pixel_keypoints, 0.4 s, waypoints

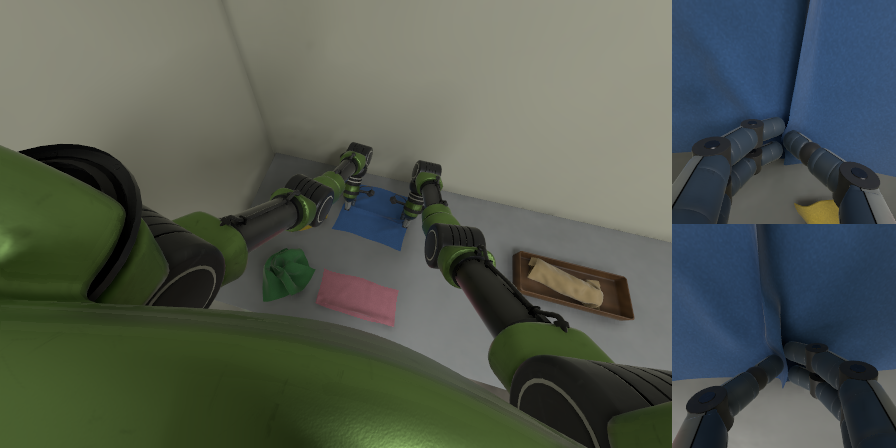R 275 -13 981, 1 41 91, 31 -87 39, 1, tips 0 -9 146, 12 8 147, -12 10 146. L 57 -81 1011, 0 41 91, -32 86 -39, 0, tips 0 8 146, 12 -8 148, -12 -8 147. Base. Head 18 66. Camera 1707, 0 -41 -91

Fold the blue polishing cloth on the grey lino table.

R576472503567496505568492500t500501499i500499499m500493501 L514447503511474500514465505t500500499i500504499m500505500 B500500500
